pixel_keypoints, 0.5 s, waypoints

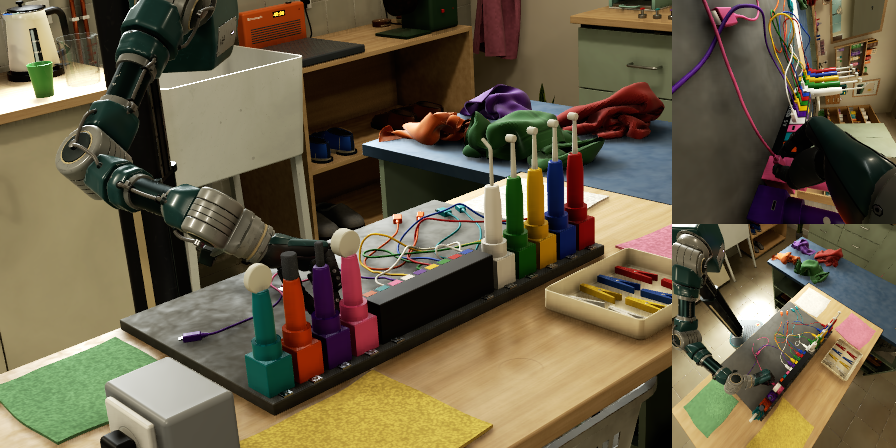R -8 128 1560, 51 85 -15, 74 -34 58, 2, tips 15 34 125, 17 56 126, 6 45 63, -10 43 56, -22 42 51. Base. Camera 710, -8 -94 -34

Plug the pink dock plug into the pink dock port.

R455524496490632497499624495t502524490i504477490m500500500r500500500l500500500 B500500500
